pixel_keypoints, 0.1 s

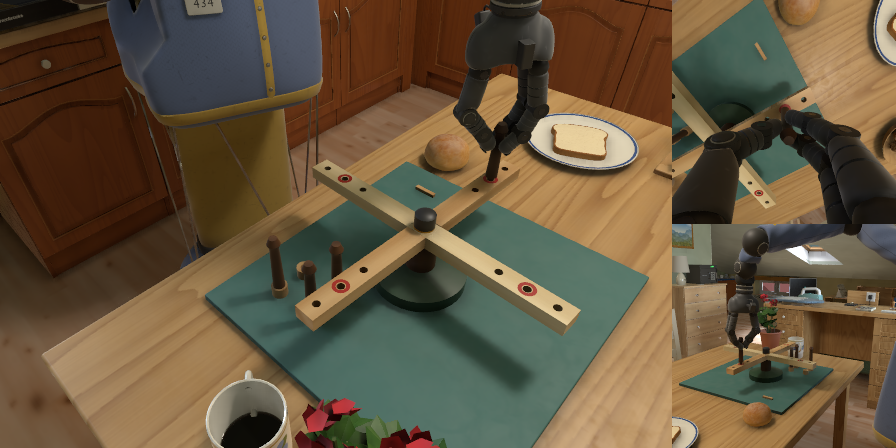R 232 -126 731, 8 76 65, 98 -19 9, 0, tips 0 -13 177, 15 10 178, -15 9 178. Camera 577, -2 -76 -65

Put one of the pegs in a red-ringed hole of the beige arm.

R670248503653370502663367501t500503499i500497499m500497499
